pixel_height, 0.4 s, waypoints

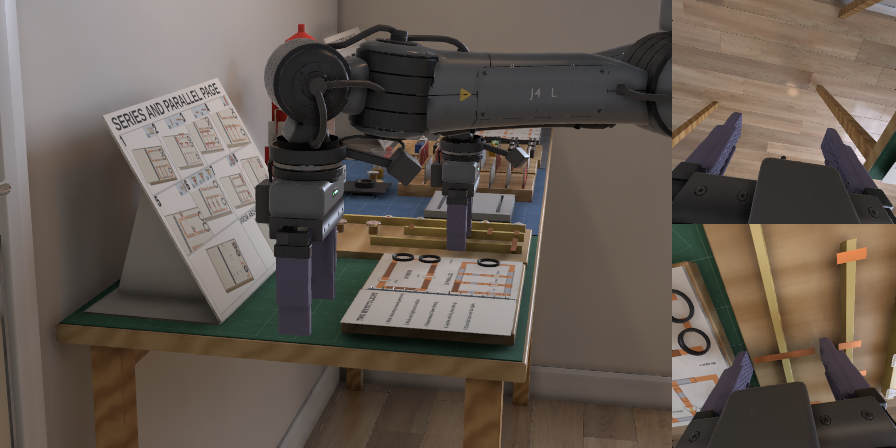R 195 430 1588, 0 100 0, 22 0 98, 80. L -25 319 936, 0 100 0, 20 0 98, 94. Base. Camera 466, 0 25 97, 100 0 0

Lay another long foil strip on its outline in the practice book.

R458234037500500500488
